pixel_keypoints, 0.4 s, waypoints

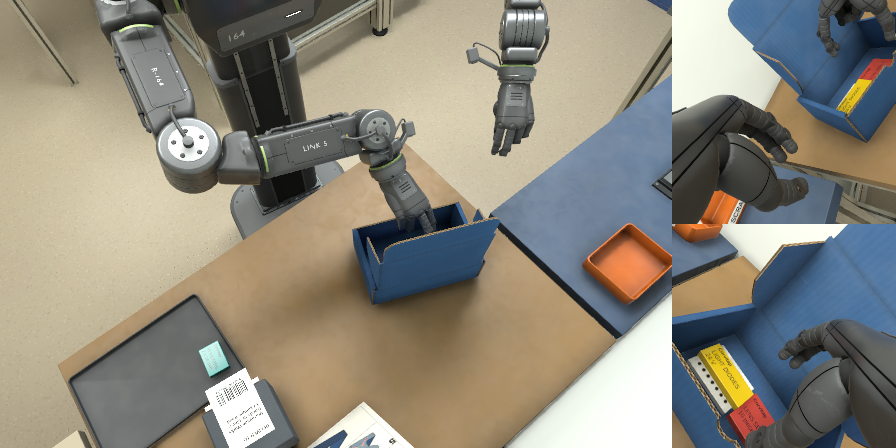R 145 -6 931, 12 55 83, 58 64 -51, 69, tips 13 -2 104, 20 80 106, 5 80 105, -8 34 55, -18 33 49. L 308 -153 946, 4 62 79, 11 -79 61, 22, tips 13 -22 104, 20 -57 105, 6 -57 106, -8 -34 55, -18 -33 50. Base. Camera 938, -6 -47 -88

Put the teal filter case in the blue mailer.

R494440497489478498521523495t500499501i500500500m500500501r500500500l500500499 L674301500659366502661391498t500500501i500500500m500500500r500500500l500500500 B500500500
